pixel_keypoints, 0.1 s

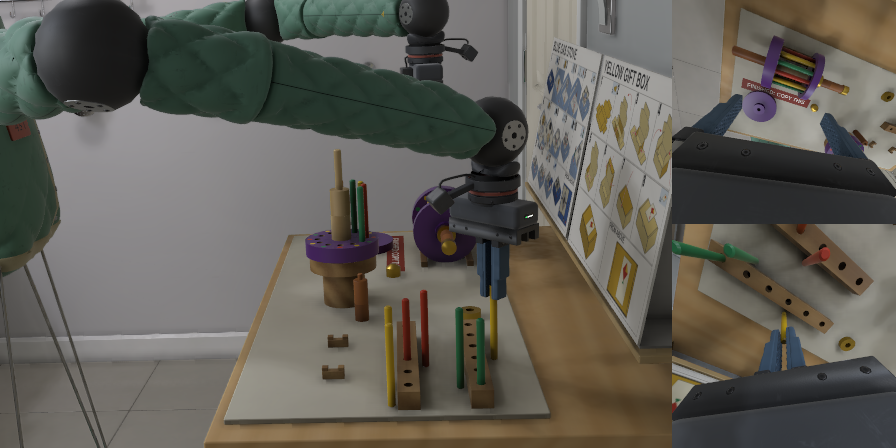R 207 85 1204, 5 97 25, -67 -16 72, 8. L 166 -173 1666, 5 96 26, 4 26 -97, 110. Camera 509, -5 -97 -26

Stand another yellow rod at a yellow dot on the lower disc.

R655454498661589501649585496 L588259500594366500585349500
